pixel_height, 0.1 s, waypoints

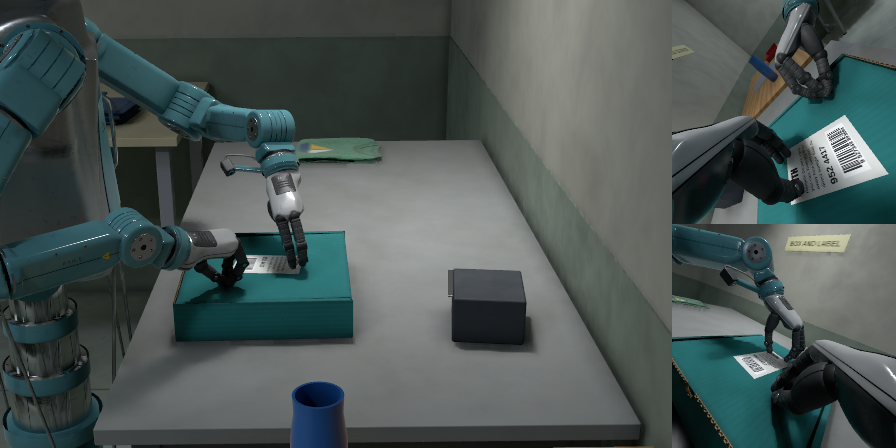R -182 601 1373, 11 85 52, 89 -32 33, 0, tips 15 41 124, 21 50 125, 5 50 125. L -78 599 1456, 15 99 -2, -24 6 97, 36, tips 15 -22 125, 21 -72 125, 4 -73 125. Base. Camera 681, 0 35 94, 100 1 0

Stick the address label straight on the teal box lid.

R221280076499500500500t501503499i499496499m499498499 L291255079500500500501t502502501i500500500m500500500 B500500500
